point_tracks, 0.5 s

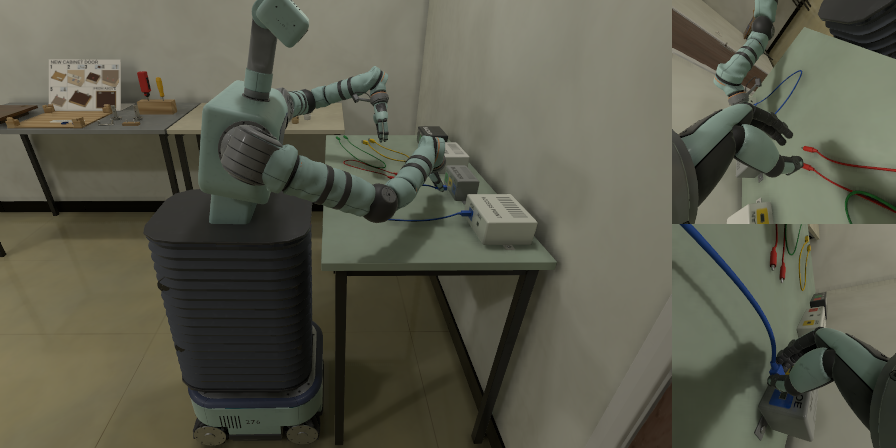R 336 -119 1227, 50 73 46, -3 -52 85, 10, tips 13 28 105, 20 50 106, 6 50 105. L 160 -307 1347, 10 86 51, -16 -49 86, 26, tips 13 -20 104, 20 -59 105, 5 -59 105. Base. Camera 1343, 0 -87 -50
0: (425.1, 155.5, 1.171)
1: (440.7, 188.0, 1.214)
2: (438.3, 183.9, 1.239)
3: (0.013, 0.028, 0.105)
4: (0.020, 0.050, 0.106)
5: (0.006, 0.050, 0.105)
10: (378.9, 101.8, 1.286)
11: (378.5, 134.4, 1.367)
12: (382.0, 138.2, 1.328)
13: (0.013, -0.020, 0.104)
14: (0.020, -0.059, 0.105)
15: (0.005, -0.059, 0.105)
base: (0.000, 0.000, 0.000)

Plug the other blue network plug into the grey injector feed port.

0: (430.1, 156.9, 1.170)
1: (445.0, 188.5, 1.218)
2: (443.3, 185.7, 1.235)
3: (0.015, 0.046, 0.098)
4: (0.018, 0.042, 0.103)
5: (0.005, 0.042, 0.101)
10: (378.8, 101.7, 1.286)
11: (378.5, 134.4, 1.367)
12: (382.0, 138.2, 1.328)
13: (0.012, -0.020, 0.105)
14: (0.019, -0.060, 0.105)
